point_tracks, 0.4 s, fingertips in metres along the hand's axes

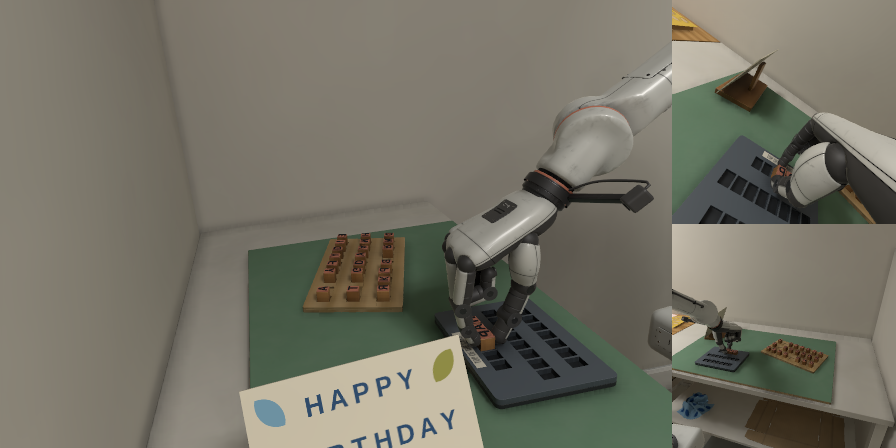R 205 147 666, 2 95 30, -99 7 -14, 5, tips 22 49 176, 23 85 178, 9 64 89, -14 61 79, -31 59 72. Base. Camera 431, -9 -94 -34
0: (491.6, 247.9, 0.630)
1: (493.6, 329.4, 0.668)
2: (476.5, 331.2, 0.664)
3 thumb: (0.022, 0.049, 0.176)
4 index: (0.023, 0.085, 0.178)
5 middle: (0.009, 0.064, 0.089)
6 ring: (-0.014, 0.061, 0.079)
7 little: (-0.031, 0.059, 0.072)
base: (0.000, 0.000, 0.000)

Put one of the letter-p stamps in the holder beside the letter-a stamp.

0: (491.4, 247.7, 0.630)
1: (494.2, 329.2, 0.668)
2: (475.5, 331.1, 0.664)
3 thumb: (0.022, 0.047, 0.176)
4 index: (0.023, 0.086, 0.178)
5 middle: (0.009, 0.064, 0.090)
6 ring: (-0.014, 0.062, 0.079)
